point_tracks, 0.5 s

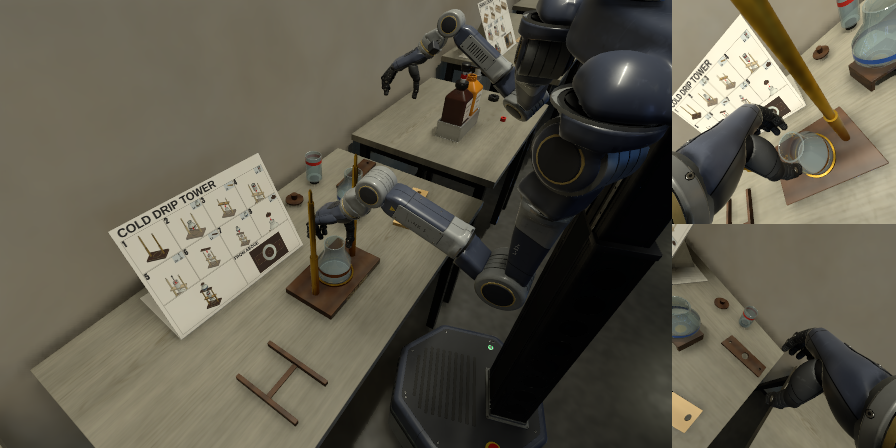R 205 -416 1209, -1 75 67, -95 -22 23, 74, tips 15 3 125, 21 91 126, 4 93 125, -12 92 122, -27 93 108. L -1 35 960, 1 76 64, 82 36 -44, 60, tips 17 -10 126, 21 -85 126, 3 -84 126, -13 -100 122, -27 -96 107. Base. Camera 794, 0 -75 -66
0: (404.6, 52.0, 1.129)
1: (414.4, 93.7, 1.198)
2: (385.1, 89.5, 1.220)
3: (0.015, 0.003, 0.125)
4: (0.021, 0.091, 0.126)
5: (0.004, 0.093, 0.125)
6: (-0.012, 0.092, 0.122)
7: (-0.027, 0.093, 0.108)
10: (334.0, 198.3, 0.882)
11: (347.8, 242.9, 0.942)
12: (321.7, 230.8, 0.978)
13: (0.017, -0.010, 0.126)
14: (0.021, -0.085, 0.126)
15: (0.003, -0.084, 0.126)
16: (-0.013, -0.100, 0.122)
17: (-0.027, -0.096, 0.107)
base: (0.000, 0.000, 0.000)

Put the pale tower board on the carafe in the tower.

0: (410.2, 94.2, 1.141)
1: (419.3, 133.5, 1.208)
2: (390.5, 127.8, 1.233)
4: (0.021, 0.092, 0.126)
5: (0.004, 0.092, 0.125)
6: (-0.013, 0.092, 0.122)
10: (363.7, 187.8, 0.799)
11: (377.1, 237.5, 0.863)
12: (338.6, 224.4, 0.889)
13: (0.015, -0.001, 0.124)
14: (0.021, -0.092, 0.125)
15: (0.004, -0.092, 0.125)
16: (-0.013, -0.104, 0.122)
17: (-0.028, -0.100, 0.104)
